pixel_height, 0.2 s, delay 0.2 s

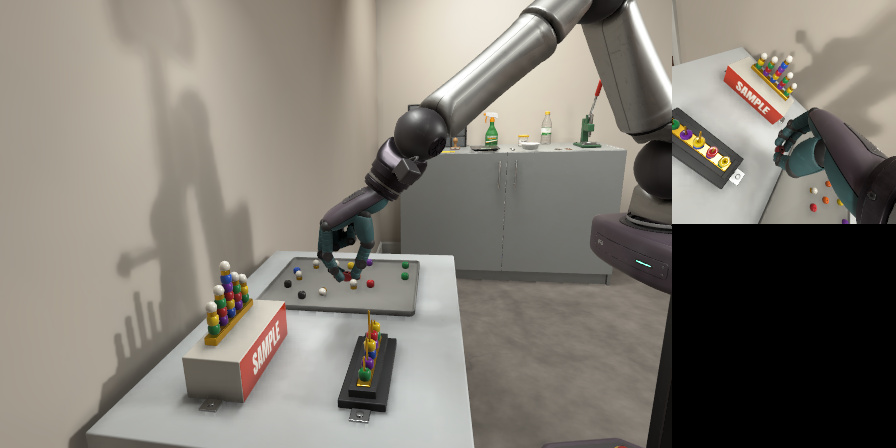R 6 257 662, 0 100 1, -100 0 6, 7, tips 16 35 124, 23 58 125, 6 57 125, -10 41 58, -21 40 53. Base. Camera 365, -1 26 97, 100 5 0

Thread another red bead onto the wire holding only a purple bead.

R359279135500463499493t499508497i499496499m500495498r500501498l500501498 B500500500
